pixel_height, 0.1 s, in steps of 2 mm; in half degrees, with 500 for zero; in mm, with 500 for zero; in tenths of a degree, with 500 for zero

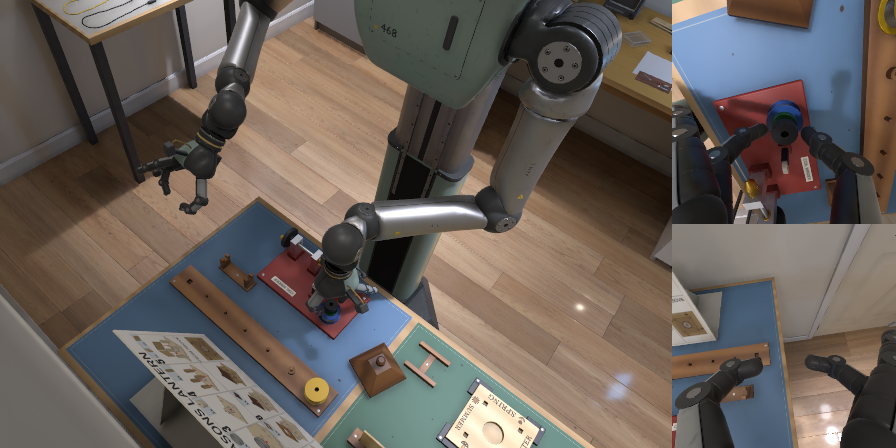R -274 855 683, -49 71 -50, -71 0 70, 43, tips 0 -31 129, 23 102 129, 0 29 130, -23 102 129. L 83 978 519, 0 100 0, -85 0 -53, 38, tips 0 29 145, 23 -101 131, 0 -27 146, -23 -101 131. Base. Camera 1847, 8 79 60, 100 -9 0

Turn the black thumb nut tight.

R172201496500500500499t500500500i500500500m500500501r500500500 L330303435500499500500t500500500i500498498m500500500r500497497 B500500500
